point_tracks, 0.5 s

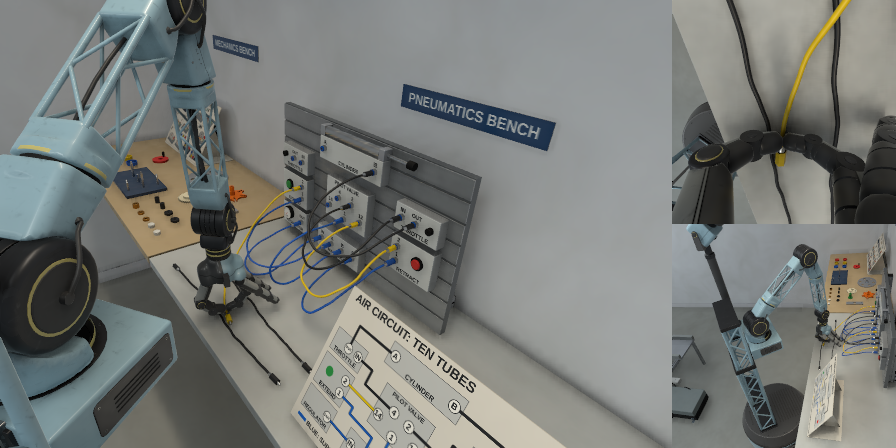R -290 227 1116, -2 87 50, 90 -21 39, 0, tips 0 -13 158, 30 121 160, 0 8 161, -30 125 157. Base. Camera 769, 5 -87 -49
0: (220.6, 271.8, 1.056)
1: (222.0, 309.4, 1.112)
2: (229.5, 307.2, 1.120)
3: (0.000, -0.013, 0.158)
4: (0.030, 0.121, 0.160)
5: (0.000, 0.008, 0.161)
6: (-0.030, 0.125, 0.157)
base: (0.000, 0.000, 0.000)

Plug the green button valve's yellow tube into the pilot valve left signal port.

0: (220.0, 265.2, 1.045)
1: (221.5, 303.5, 1.101)
2: (229.1, 301.4, 1.109)
3: (0.000, 0.005, 0.146)
4: (0.030, 0.110, 0.169)
5: (0.000, -0.020, 0.140)
6: (-0.030, 0.111, 0.168)
